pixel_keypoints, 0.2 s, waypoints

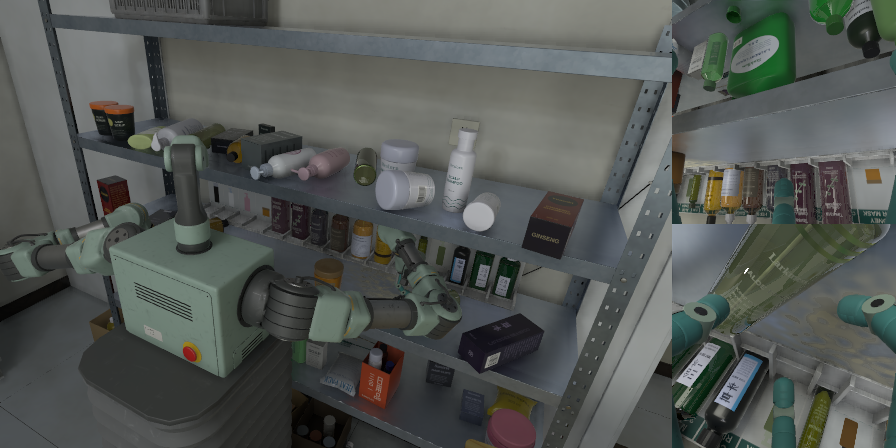R 264 188 1261, 43 74 53, -61 -19 77, 81, tips 0 -49 147, 42 24 147, -42 24 147. L -511 134 1350, 38 65 66, -86 0 51, 142, tips 0 82 147, 71 -41 147, -71 -41 147. Base. Camera 1766, 5 -90 -44

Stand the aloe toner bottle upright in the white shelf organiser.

R574552500597607489570585503t500493500i508505500m492504500 L322525500330557500363561500 B500499500
